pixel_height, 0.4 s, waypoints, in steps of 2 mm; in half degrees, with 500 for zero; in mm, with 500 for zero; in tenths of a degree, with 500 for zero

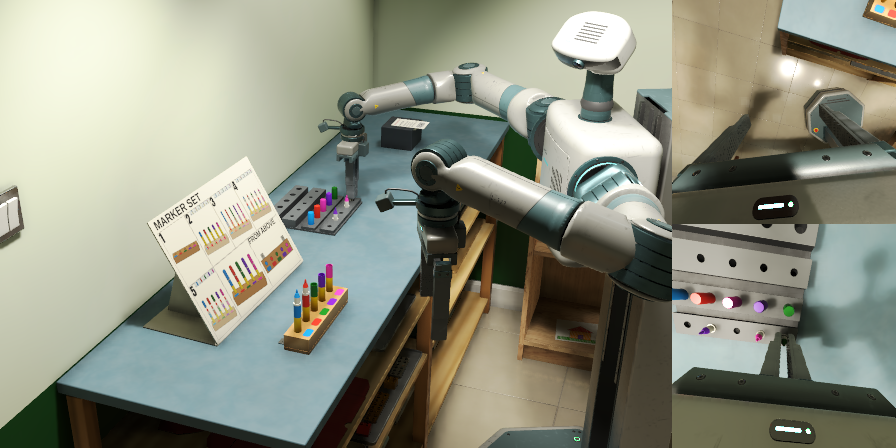R 43 997 2313, 0 100 0, 36 0 93, 11. L 159 754 1255, 0 100 0, -4 0 100, 128. Base. Camera 1836, 0 43 90, 100 0 0

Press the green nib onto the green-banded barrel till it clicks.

R346176452500500500489 L432309541500500500500
